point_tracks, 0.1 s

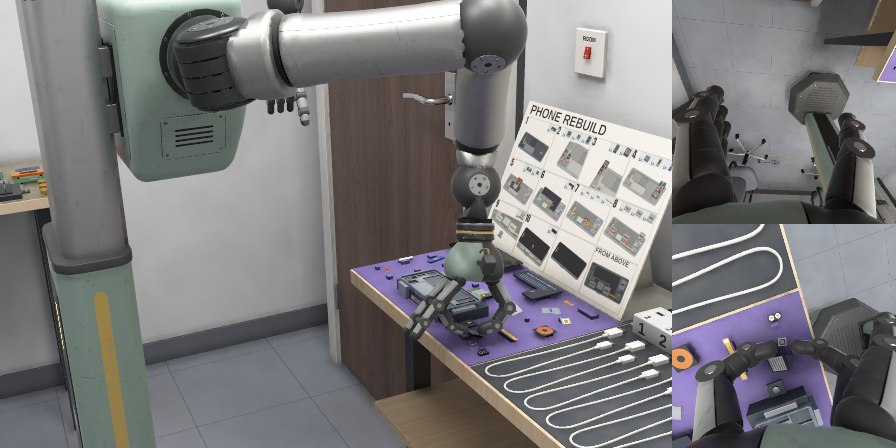R 214 173 1299, -2 100 2, -99 -1 -16, 14, tips 0 -17 129, 23 97 134, 0 15 131, -23 96 134. L -95 -243 1800, 4 94 34, 40 29 -87, 126, tips 0 76 145, 23 -74 147, 0 -74 147, -23 -74 147. Base. Camera 632, -4 -94 -34
0: (473.4, 257.1, 1.297)
1: (482.2, 333.8, 1.302)
2: (461.4, 333.9, 1.297)
3: (0.000, -0.017, 0.129)
4: (0.023, 0.097, 0.134)
5: (0.000, 0.015, 0.131)
6: (-0.023, 0.096, 0.134)
10: (287.6, 54.9, 1.760)
11: (303.3, 117.0, 1.737)
12: (279.5, 105.1, 1.864)
13: (0.000, 0.076, 0.145)
14: (0.023, -0.074, 0.147)
15: (0.000, -0.074, 0.147)
16: (-0.023, -0.074, 0.147)
base: (0.000, 0.000, 0.000)

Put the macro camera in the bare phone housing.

0: (478.0, 260.1, 1.261)
1: (482.9, 332.0, 1.300)
2: (461.4, 333.2, 1.294)
4: (0.023, 0.102, 0.130)
5: (0.000, 0.016, 0.131)
6: (-0.023, 0.101, 0.130)
10: (287.5, 54.7, 1.758)
11: (303.3, 116.9, 1.735)
12: (279.4, 104.9, 1.862)
